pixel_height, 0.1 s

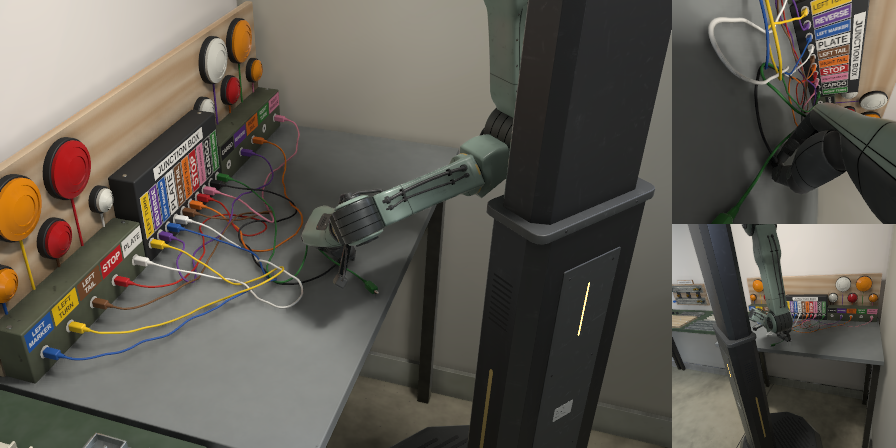R 4 861 1249, 37 77 53, -82 0 57, 0, tips 19 43 149, 21 70 150, 8 53 83, -13 49 74. Base. Camera 880, -1 54 84, 100 1 0

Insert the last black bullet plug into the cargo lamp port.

R342252018500500500500t502518494i503482493m500500496r500501497 B500500500
